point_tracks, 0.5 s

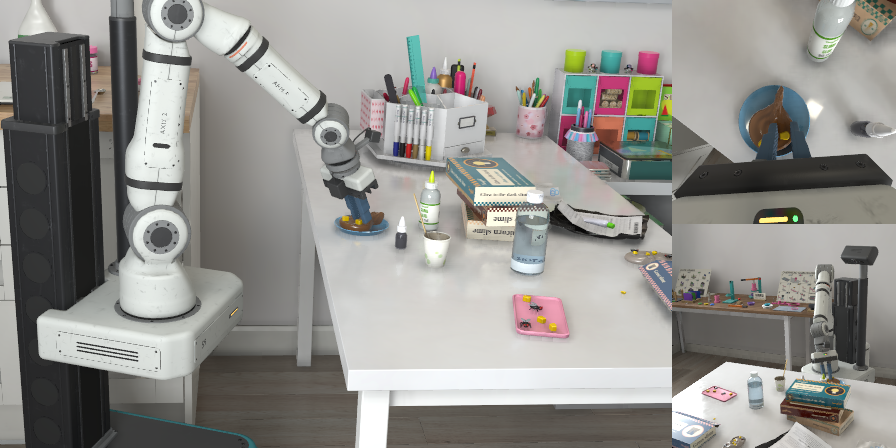R 52 -19 1997, 28 76 59, 70 26 -67, 17. Base. Camera 662, 4 -95 -32
0: (344.4, 167.6, 1.926)
1: (353.8, 211.6, 2.009)
2: (366.7, 216.1, 1.984)
base: (0.000, 0.000, 0.000)

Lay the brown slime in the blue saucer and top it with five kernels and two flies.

0: (341.8, 156.9, 1.862)
1: (352.3, 202.9, 1.944)
2: (365.3, 207.6, 1.918)
